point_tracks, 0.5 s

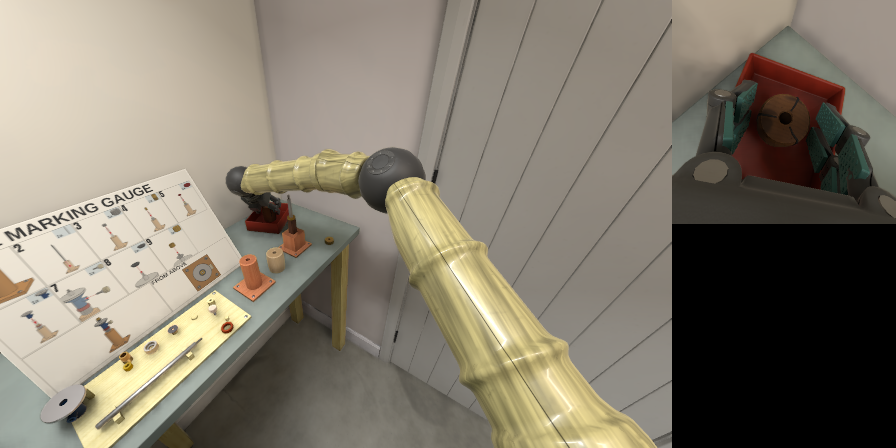R -265 -66 943, 8 27 96, 99 6 -10, 67. Base. Camera 536, 0 -83 -56
0: (255.0, 194.4, 0.827)
1: (256.5, 205.5, 0.947)
2: (278.0, 206.7, 0.938)
base: (0.000, 0.000, 0.000)

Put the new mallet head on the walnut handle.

0: (248.6, 164.0, 0.766)
1: (251.0, 180.0, 0.885)
2: (273.9, 181.1, 0.877)
